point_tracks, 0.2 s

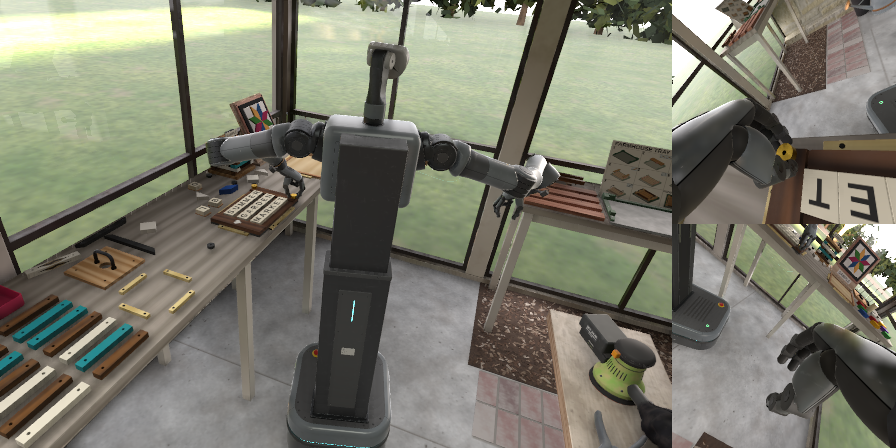R 714 -39 1763, -6 87 50, -94 -22 27, 44, tips 17 17 124, 26 77 125, 6 77 124, -13 40 67. L -189 -130 1867, -9 86 51, -97 3 -23, 20, tips 17 -29 123, 25 -66 124, 6 -65 124, -13 -41 57. Base. Camera 1744, 8 -86 -51
0: (513.2, 187.8, 1.704)
1: (513.5, 215.4, 1.755)
2: (497.5, 212.2, 1.772)
3: (0.017, 0.017, 0.124)
4: (0.026, 0.077, 0.125)
5: (0.006, 0.077, 0.124)
6: (-0.013, 0.040, 0.067)
10: (293.4, 168.7, 1.806)
11: (287.9, 193.8, 1.863)
12: (296.8, 193.6, 1.872)
13: (0.017, -0.029, 0.123)
14: (0.025, -0.066, 0.124)
15: (0.006, -0.065, 0.124)
16: (-0.013, -0.041, 0.057)
base: (0.000, 0.000, 0.000)

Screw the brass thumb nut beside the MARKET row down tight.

0: (513.1, 187.6, 1.703)
1: (513.4, 215.3, 1.755)
2: (497.4, 212.0, 1.772)
3: (0.017, 0.016, 0.124)
5: (0.006, 0.076, 0.124)
6: (-0.013, 0.040, 0.066)
10: (293.4, 168.7, 1.807)
11: (289.8, 193.2, 1.870)
12: (295.1, 194.2, 1.866)
13: (0.018, -0.042, 0.119)
14: (0.024, -0.059, 0.123)
15: (0.006, -0.058, 0.122)
16: (-0.013, -0.042, 0.057)
